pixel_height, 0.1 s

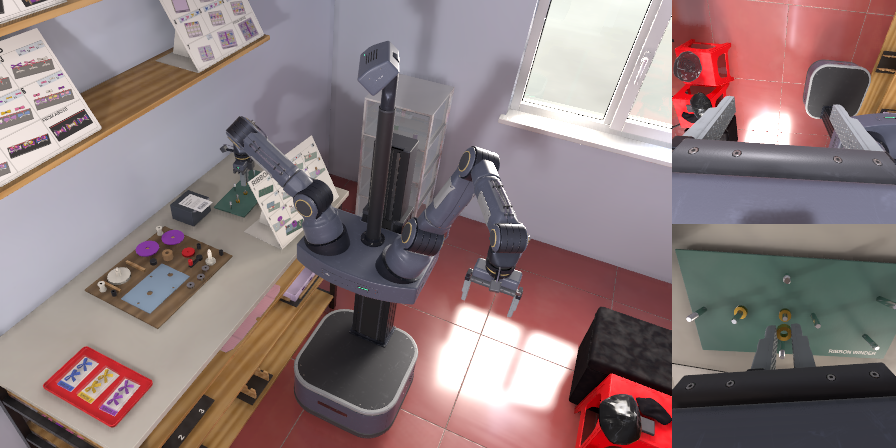R -338 1362 1899, 0 100 0, 25 0 97, 16. L 435 1033 939, 0 100 0, -89 0 45, 110. Base. Camera 1441, 3 64 77, 100 -4 0

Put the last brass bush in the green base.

R247177075501513500493 L487302408500500500500 B500500500
